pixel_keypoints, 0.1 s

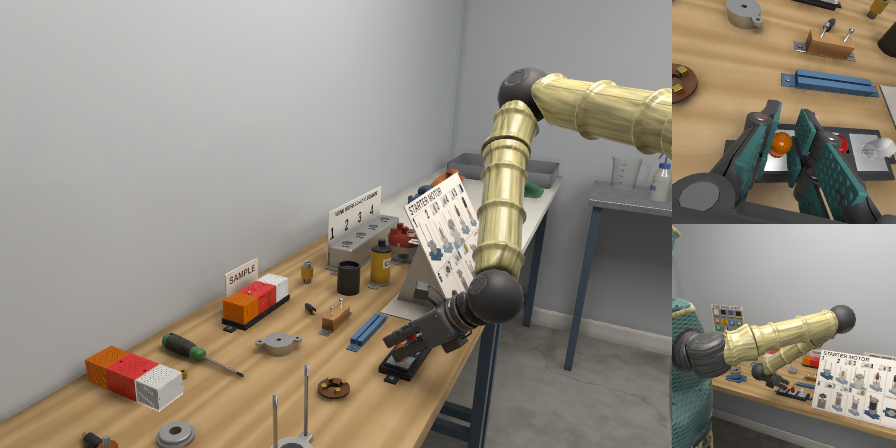R 123 227 1009, -58 48 66, 65 -23 73, 18. Camera 1435, 3 -95 -31

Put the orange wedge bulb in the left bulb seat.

R607644503559684505567675499
